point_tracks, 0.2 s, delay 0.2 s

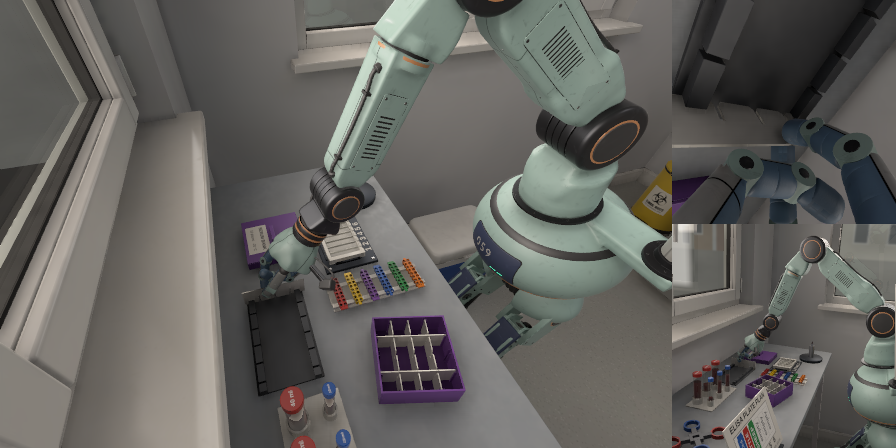R -135 128 664, -54 71 45, -78 -24 -57, 13, tips 0 28 102, 7 3 147, -7 3 147. Base. Camera 595, -1 -72 -69
0: (297.1, 246.0, 0.610)
1: (275.2, 287.6, 0.674)
2: (260.2, 285.5, 0.655)
3: (0.000, 0.028, 0.102)
4: (0.007, 0.003, 0.147)
5: (-0.007, 0.003, 0.147)
base: (0.000, 0.000, 0.000)

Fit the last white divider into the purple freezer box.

0: (299.7, 222.4, 0.564)
1: (270.0, 268.2, 0.622)
2: (260.5, 265.9, 0.610)
4: (0.003, 0.002, 0.145)
5: (-0.002, 0.002, 0.144)
